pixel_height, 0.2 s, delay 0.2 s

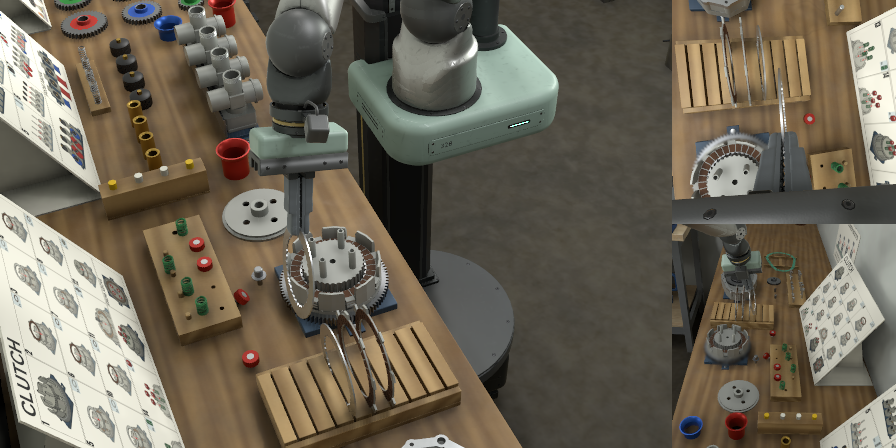R -85 803 864, -6 92 -38, -93 -20 -32, 1. Base. Camera 1024, -3 68 73, 100 5 0

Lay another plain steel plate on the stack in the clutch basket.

R324206209495508543499 B500500500
